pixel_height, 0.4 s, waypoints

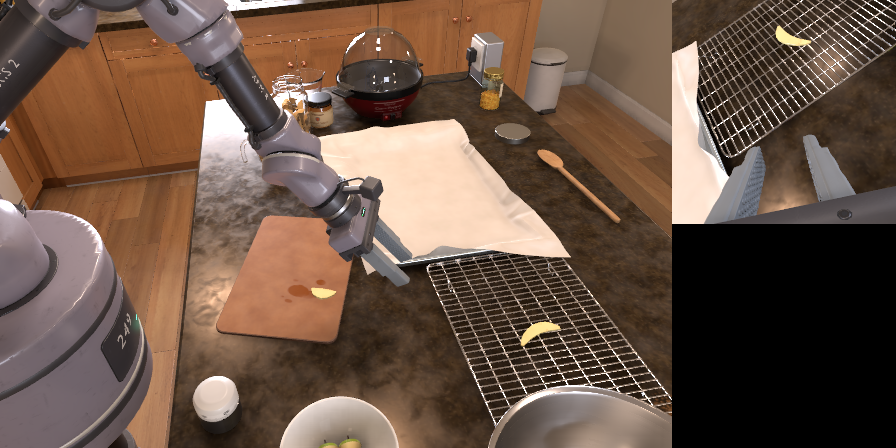R 76 571 601, 60 80 -2, -20 13 -97, 40. Camera 676, -3 62 78, 100 5 0

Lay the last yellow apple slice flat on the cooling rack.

R332266079492508501500
